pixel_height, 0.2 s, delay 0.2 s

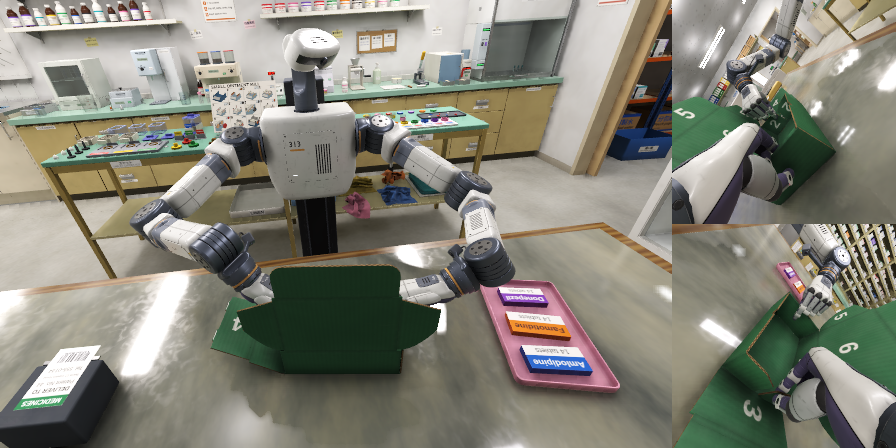R -127 513 410, -1 98 -22, 100 -1 -6, 0, tips 15 37 124, 17 49 125, 7 45 62, -10 42 56, -22 41 51. L 98 523 425, -37 90 -24, 93 35 -11, 0, tips 16 -39 122, 16 -59 124, 6 -48 63, -10 -43 56, -22 -42 51. Base. Camera 569, -3 53 85, 100 5 0

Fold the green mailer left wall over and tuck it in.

R286337047501500500500t502516495i501491496m500499501r500500500l501499501 L395335021504500498500t501495499i501507498m500502501r500500500l500500500 B500500500
